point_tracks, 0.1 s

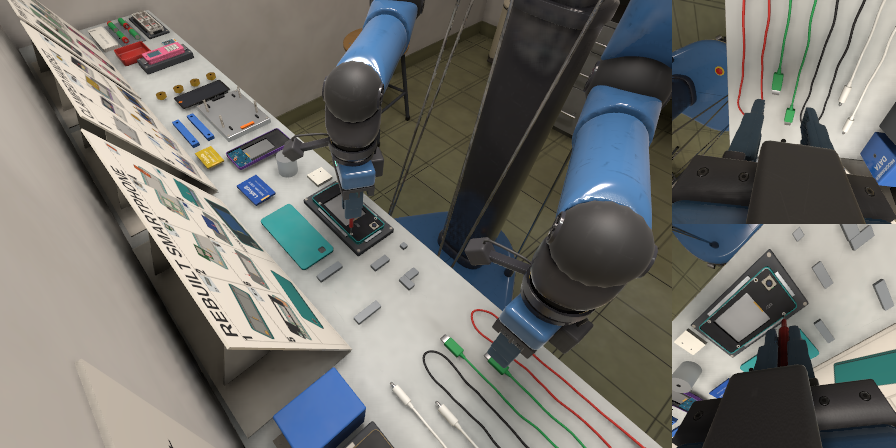R 27 -30 672, 2 62 78, 19 77 -61, 13. L 233 156 512, 2 62 78, -78 50 -37, 43. Base. Camera 605, -2 -63 -78
0: (351.3, 152.8, 0.578)
1: (348.5, 198.9, 0.682)
2: (352.6, 212.9, 0.662)
10: (549.1, 298.5, 0.419)
11: (496.8, 356.3, 0.501)
12: (526.3, 327.2, 0.524)
base: (0.000, 0.000, 0.000)

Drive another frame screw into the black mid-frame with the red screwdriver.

0: (351.4, 153.5, 0.579)
1: (347.3, 202.7, 0.678)
2: (353.8, 210.0, 0.668)
10: (549.0, 298.4, 0.419)
11: (496.8, 356.3, 0.501)
12: (526.3, 327.1, 0.524)
